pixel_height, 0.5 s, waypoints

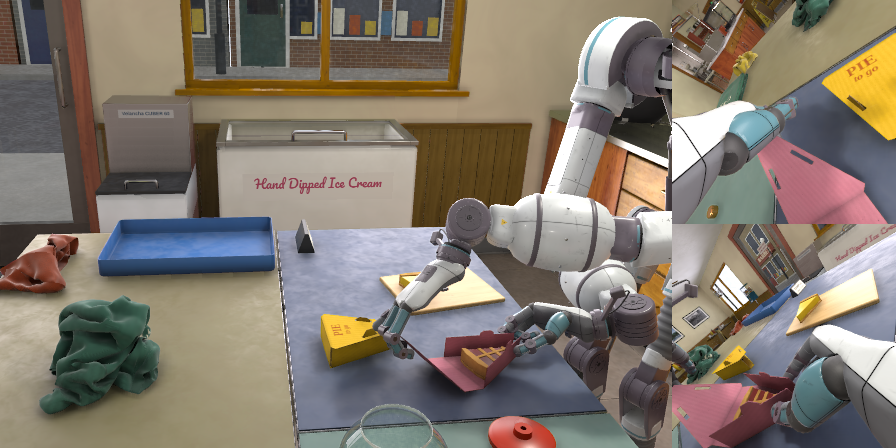R 392 687 1117, -82 37 -44, -47 2 88, 15, tips 21 37 154, 22 91 155, 9 54 91. L 185 633 1006, 16 97 -21, 86 -3 51, 0, tips 83 -118 99, 33 -100 130, 7 -105 138. Base. Camera 722, 1 36 93, 100 -3 0

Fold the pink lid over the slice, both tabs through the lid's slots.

R513343035500500500499t501501499i500498499m500500499 L452319134495503508500i500500500m500500500 B500500500
